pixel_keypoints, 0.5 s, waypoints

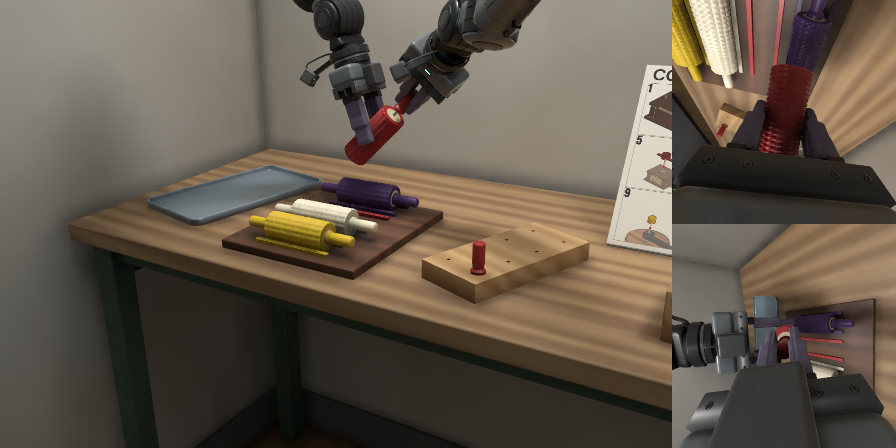R 122 -207 1221, -31 37 88, 65 75 -9, 16. L 65 -155 1272, 29 95 6, 57 -23 79, 46. Base. Camera 459, -3 -94 -35

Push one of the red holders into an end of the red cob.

R591271511557323509565337510 L519260497550355491533362497 B500500500
